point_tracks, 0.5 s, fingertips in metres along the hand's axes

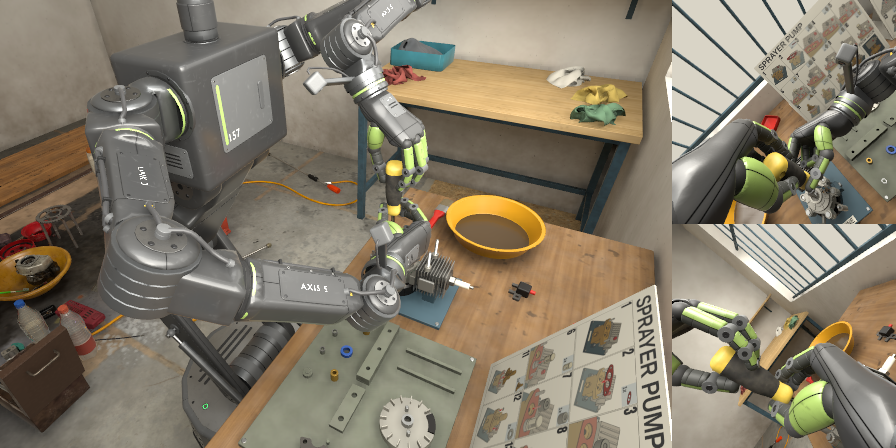R 100 -28 768, -26 -57 78, 97 -15 21, 9, tips 19 34 123, 26 60 126, 6 54 124, -10 43 56, -22 41 51. L 93 -77 723, 2 80 60, -78 -36 51, 21, tips 17 -33 123, 22 -69 125, 4 -70 125, -13 -63 122, -28 -65 109. Base. Camera 1476, -2 -80 -60
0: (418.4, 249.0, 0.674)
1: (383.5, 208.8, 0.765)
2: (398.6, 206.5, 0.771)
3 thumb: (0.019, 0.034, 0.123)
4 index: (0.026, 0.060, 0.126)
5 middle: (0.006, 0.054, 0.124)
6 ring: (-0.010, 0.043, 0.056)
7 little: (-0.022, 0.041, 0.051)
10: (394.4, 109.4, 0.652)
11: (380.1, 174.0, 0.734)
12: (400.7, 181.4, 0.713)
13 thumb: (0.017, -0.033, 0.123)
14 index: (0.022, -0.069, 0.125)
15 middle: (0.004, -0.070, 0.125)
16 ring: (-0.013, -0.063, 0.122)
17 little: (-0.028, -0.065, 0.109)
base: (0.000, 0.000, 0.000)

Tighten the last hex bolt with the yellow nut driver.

0: (389.9, 250.7, 0.672)
1: (383.7, 207.4, 0.769)
2: (395.1, 208.1, 0.767)
3 thumb: (0.015, 0.069, 0.105)
4 index: (0.018, 0.032, 0.112)
5 middle: (0.005, 0.043, 0.117)
7 little: (-0.021, 0.041, 0.051)
10: (394.1, 108.9, 0.653)
11: (385.1, 173.9, 0.734)
12: (394.5, 180.6, 0.715)
13 thumb: (0.020, -0.069, 0.105)
14 index: (0.020, -0.044, 0.116)
15 middle: (0.005, -0.057, 0.121)
